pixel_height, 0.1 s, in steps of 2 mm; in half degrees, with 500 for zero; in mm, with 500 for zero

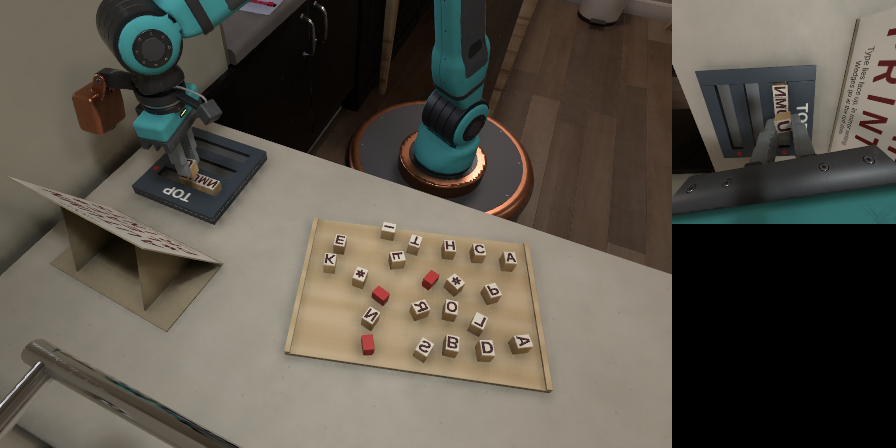R -242 507 522, 1 100 0, -24 0 -97, 21. Camera 1363, 1 79 61, 100 -2 0

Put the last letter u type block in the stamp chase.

R170157425501519501479
